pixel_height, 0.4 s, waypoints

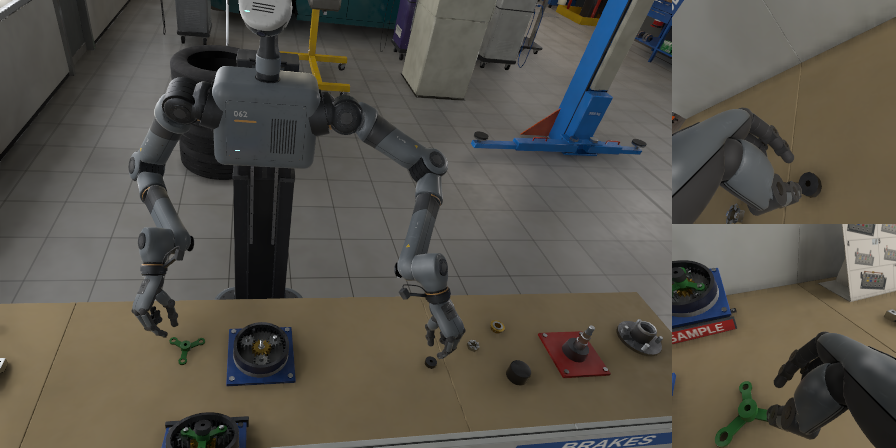R -310 976 749, 52 82 -25, -54 8 -84, 11, tips 17 27 124, 25 65 125, 6 44 75, -13 40 67. L 391 959 740, 0 100 -1, -62 1 79, 12, tips 17 -26 124, 25 -66 125, 6 -43 76, -13 -40 67. Base. Camera 1034, 8 62 78, 99 -13 0

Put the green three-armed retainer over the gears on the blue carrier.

R166326058500500500501t500500500i500500500m500500500r500500500 L436346075500500500584t500539498i504459499m500443550r500500500 B500500500
